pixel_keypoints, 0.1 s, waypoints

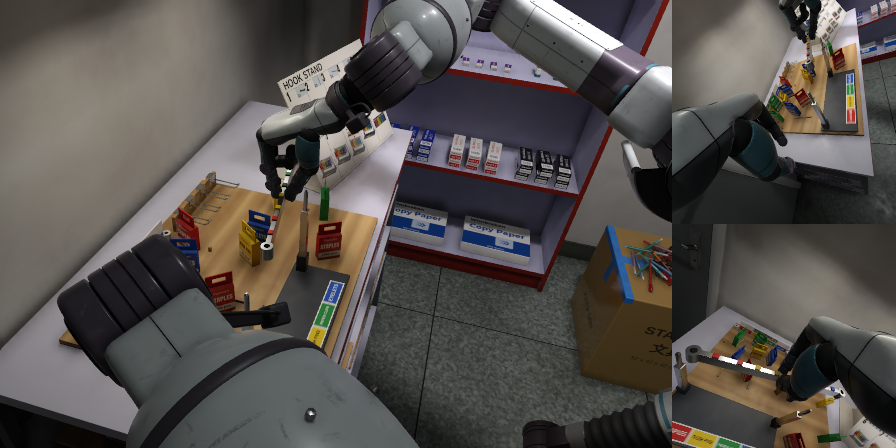R -87 -57 851, -16 79 59, -94 -31 15, 0, tips 20 45 152, 25 66 155, 9 55 79. L -175 164 597, -8 79 60, 34 59 -73, 11, tips 21 -36 153, 23 -81 155, 9 -54 93. Base. Camera 756, 8 -79 -60

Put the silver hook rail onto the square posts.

R452371478449473481439466483t509532486i506468484m500500500 L335600499349732496345694502t500500500i500500500m500500500 B500500500
